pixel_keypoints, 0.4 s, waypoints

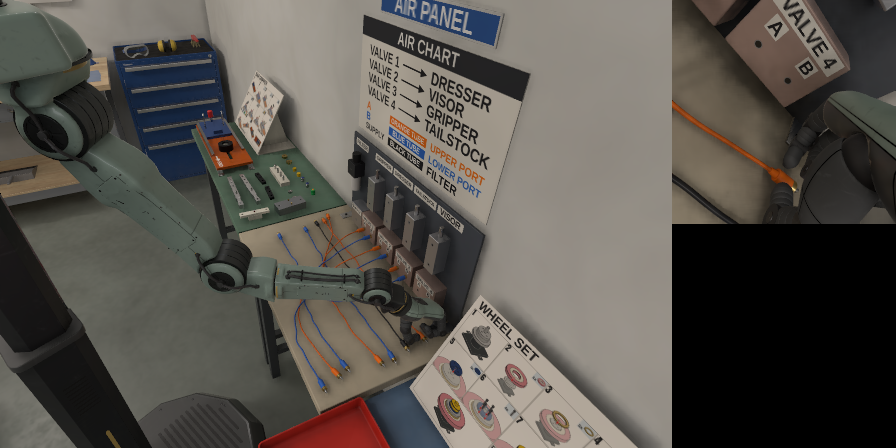R 235 307 1073, 16 90 41, 90 -30 30, 8, tips 22 37 128, 24 76 130, 8 52 90, -13 49 80. Base. Camera 889, 1 -80 -60

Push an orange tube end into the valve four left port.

R583616502581674500592666503t500500500i500499500m500500500r500500500 B500500500
